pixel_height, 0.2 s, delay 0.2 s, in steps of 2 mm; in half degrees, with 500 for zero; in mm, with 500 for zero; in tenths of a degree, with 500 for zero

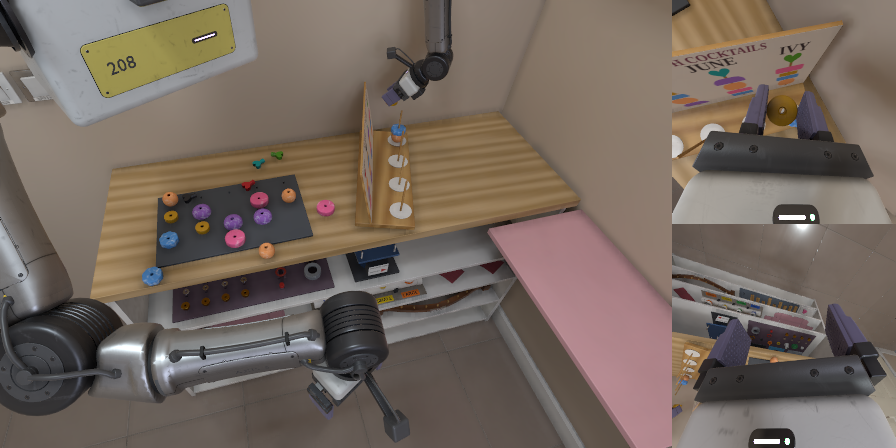R 26 598 195, 0 100 0, -73 0 -69, 94. L 175 624 1043, -60 75 29, 43 0 90, 37. Base. Camera 1679, 1 76 65, 100 -1 0

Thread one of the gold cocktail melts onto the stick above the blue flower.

R347380541 L401099510500497500498 B500500500
